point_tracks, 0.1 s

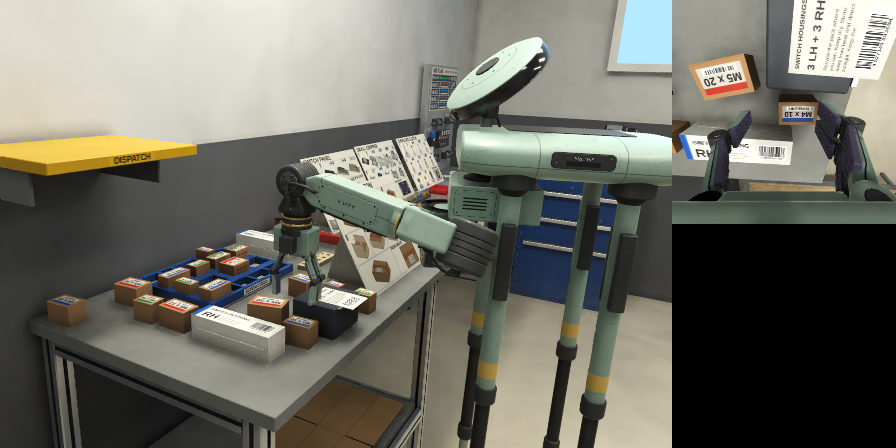R -88 147 1152, -4 96 26, 90 15 -40, 81. Base. Camera 553, 4 -96 -26
0: (295.5, 237.8, 1.121)
1: (274.0, 286.3, 1.173)
2: (315.0, 295.7, 1.132)
base: (0.000, 0.000, 0.000)

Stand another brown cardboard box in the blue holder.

0: (300.5, 245.6, 1.103)
1: (278.6, 294.8, 1.154)
2: (320.6, 304.4, 1.113)
